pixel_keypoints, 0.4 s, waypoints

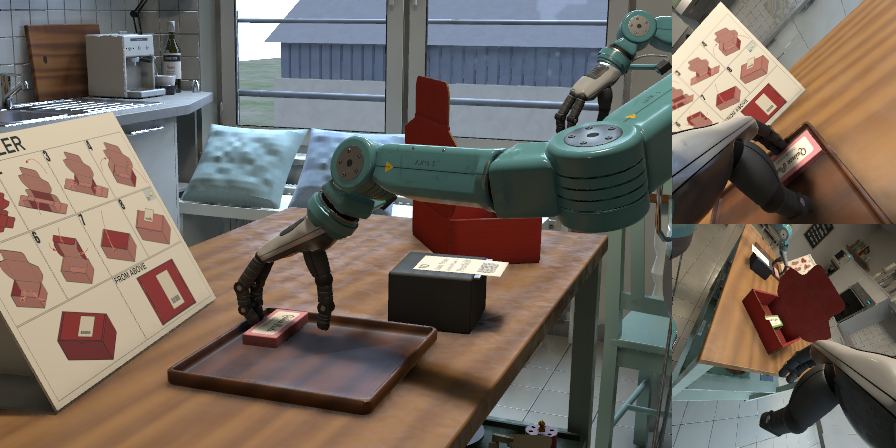R 478 -174 1895, -9 93 35, -87 10 -48, 55, tips 15 12 125, 21 81 126, 4 82 125. L -58 115 1230, -1 98 22, 95 7 -29, 73, tips 15 -3 124, 21 -91 125, 4 -91 125. Base. Camera 1253, 0 -98 -21

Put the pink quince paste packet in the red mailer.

R755274500759363501729366499t500500500i500500500m500500500 L457498499490642500425632499t500500500i501501501m500501500 B500500500
